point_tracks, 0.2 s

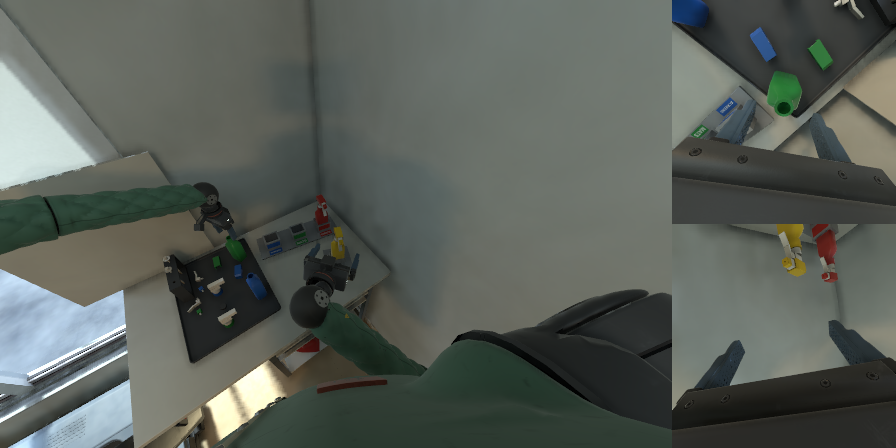R 2 86 660, 28 -44 86, -95 -23 19, 110. L -450 39 922, 0 66 75, -89 -35 30, 70. Base. Camera 901, 0 -66 -75
0: (322.5, 278.6, 0.557)
1: (357.2, 257.8, 0.647)
2: (315.1, 246.7, 0.673)
10: (213.8, 212.1, 0.832)
11: (217.6, 228.6, 0.936)
12: (233.8, 236.5, 0.908)
base: (0.000, 0.000, 0.000)

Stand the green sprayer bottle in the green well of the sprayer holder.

0: (322.5, 278.6, 0.557)
1: (357.2, 257.9, 0.647)
2: (315.1, 246.7, 0.672)
10: (214.8, 213.6, 0.838)
11: (218.4, 229.8, 0.941)
12: (234.6, 237.6, 0.914)
